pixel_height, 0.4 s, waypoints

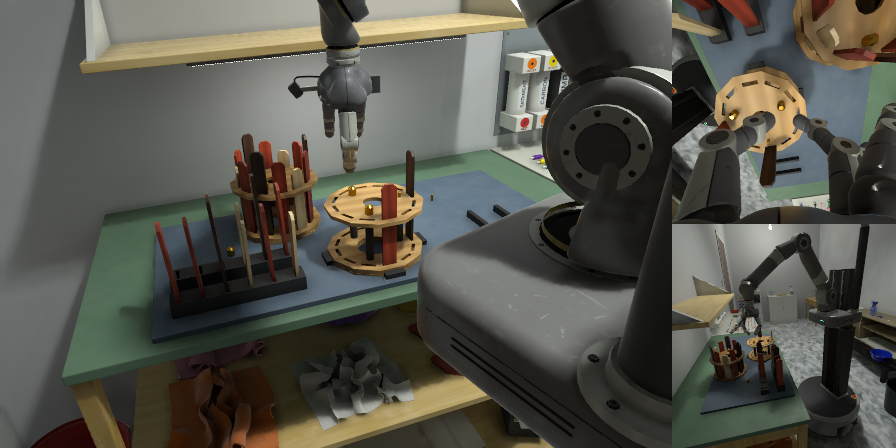R 6 315 897, 0 100 3, -6 -3 100, 23, tips 0 -24 176, 30 124 158, 0 23 178, -30 120 161. Base. Camera 521, -3 46 89, 100 6 0

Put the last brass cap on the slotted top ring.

R311133259512473490511t500494499i500501500m500505500r500503497 B500500500
